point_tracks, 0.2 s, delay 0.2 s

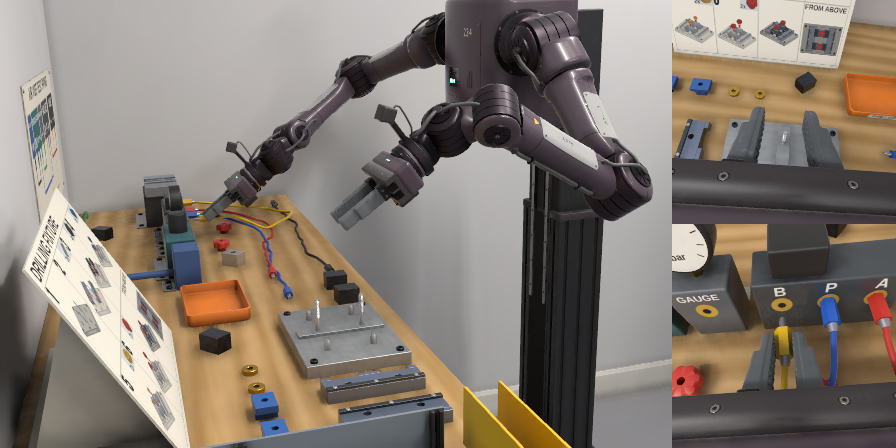R -299 -23 1831, -76 65 -4, -26 -25 93, 15. L 12 -10 1175, -76 64 -5, -27 -25 93, 34. Base. Camera 1358, -4 -96 -26
0: (246.8, 180.2, 1.836)
1: (209.0, 215.1, 1.815)
2: (207.3, 211.6, 1.848)
10: (403.0, 165.6, 1.181)
11: (337.9, 212.0, 1.200)
12: (348.0, 220.7, 1.150)
base: (0.000, 0.000, 0.000)

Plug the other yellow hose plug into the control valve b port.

0: (245.5, 180.4, 1.836)
1: (207.3, 214.6, 1.821)
2: (206.3, 212.6, 1.840)
10: (403.2, 165.4, 1.181)
11: (338.1, 211.8, 1.200)
12: (348.2, 220.4, 1.150)
base: (0.000, 0.000, -0.001)
